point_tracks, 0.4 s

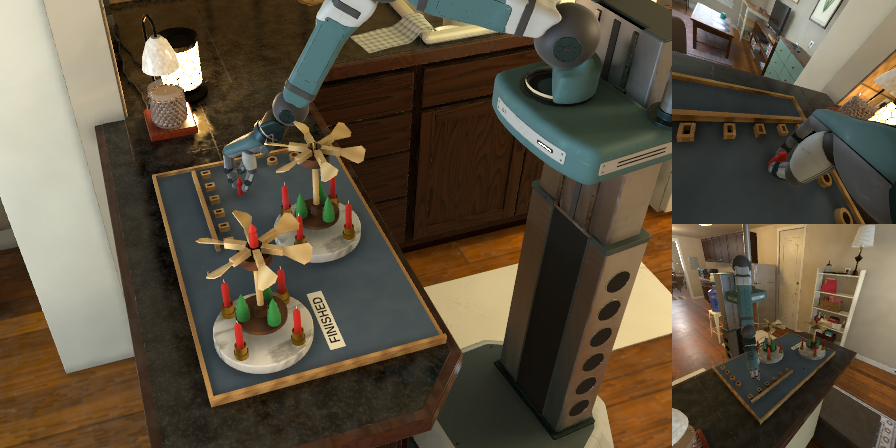R -216 -89 1743, -6 85 52, -90 -27 33, 2, tips 15 34 124, 16 58 125, 6 44 72. Base. Camera 2008, -1 -76 -65
0: (238.9, 134.6, 1.681)
1: (243.2, 184.6, 1.740)
2: (234.8, 182.1, 1.747)
3: (0.015, 0.034, 0.124)
4: (0.016, 0.058, 0.125)
5: (0.006, 0.044, 0.072)
base: (0.000, 0.000, 0.000)

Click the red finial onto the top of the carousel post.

0: (237.5, 117.2, 1.652)
1: (241.5, 168.5, 1.711)
2: (233.7, 166.3, 1.717)
3: (0.017, 0.051, 0.119)
4: (0.019, 0.042, 0.119)
5: (0.006, 0.044, 0.068)
